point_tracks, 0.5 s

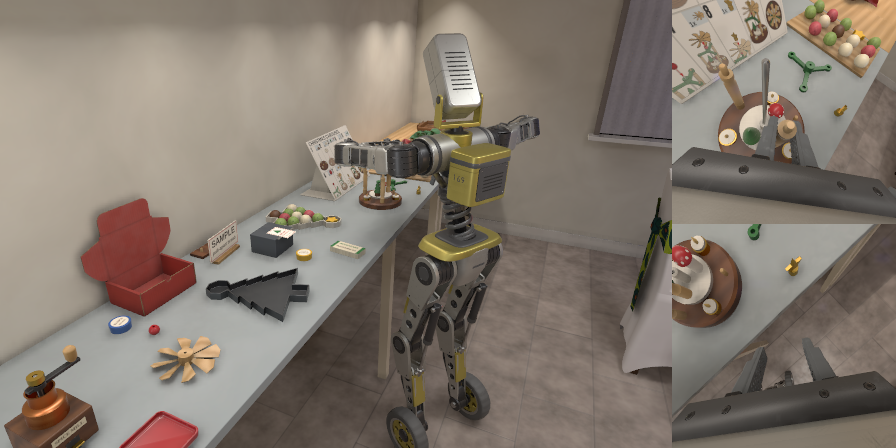R 451 -192 2015, -20 72 67, 84 -23 50, 50. L 237 -230 2033, -3 36 93, 100 -3 5, 19. Base. Camera 774, -1 -91 -41
0: (446.2, 157.9, 1.935)
1: (430.6, 181.3, 1.998)
2: (442.1, 178.5, 2.032)
10: (391.8, 158.7, 1.921)
11: (392.1, 171.7, 2.034)
12: (383.6, 171.9, 2.032)
base: (0.000, 0.000, 0.000)

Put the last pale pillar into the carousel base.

0: (446.3, 158.0, 1.935)
1: (430.7, 181.4, 1.998)
2: (442.2, 178.5, 2.033)
10: (396.8, 155.6, 1.977)
11: (395.8, 168.4, 2.090)
12: (389.6, 168.6, 2.089)
